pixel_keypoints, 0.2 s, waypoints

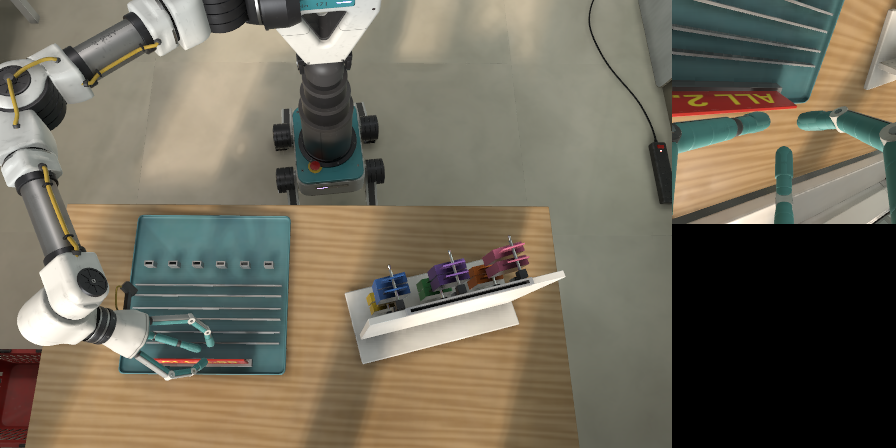R -260 246 974, 59 37 71, 75 6 -66, 27, tips 0 -20 199, 17 10 199, -17 10 199. Base. Camera 1139, 0 -30 -95

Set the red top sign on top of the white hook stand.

R286689514338690512347703517t500506498i495497498m505497498 B500500500
